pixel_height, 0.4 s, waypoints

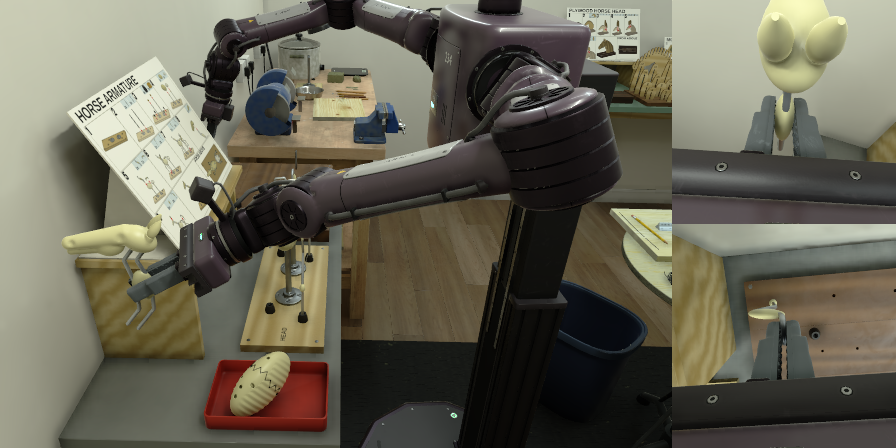R -332 485 1307, -27 96 0, 1 0 100, 4. L -255 411 557, -88 41 -22, -24 0 97, 14. Base. Camera 705, 1 49 87, 100 -2 0

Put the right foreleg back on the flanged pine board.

R211128259500500500496 L139285294500500500486 B500500500
